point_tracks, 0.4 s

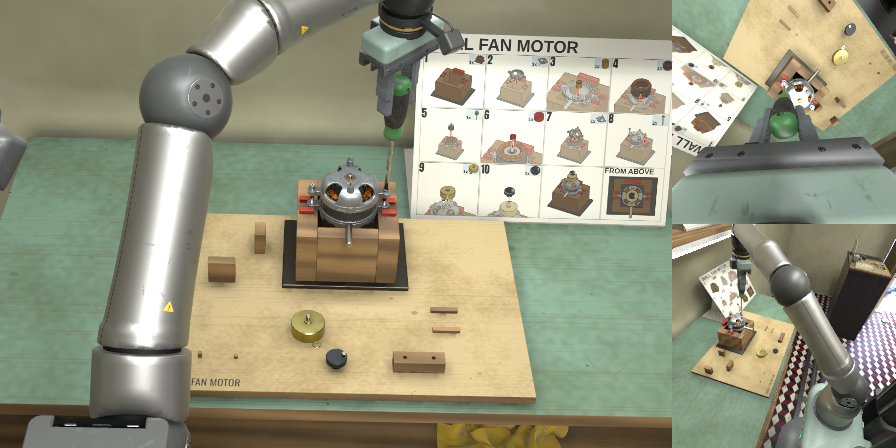R 81 -170 1530, -5 72 69, -72 46 -52, 32. Base. Camera 1191, 4 -75 -65
0: (402.7, 24.6, 1.446)
1: (407.8, 90.9, 1.543)
2: (381.2, 106.2, 1.516)
base: (0.000, 0.000, 0.000)

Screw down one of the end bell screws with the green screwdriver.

0: (402.1, 22.9, 1.446)
1: (404.5, 90.6, 1.540)
2: (384.5, 103.9, 1.517)
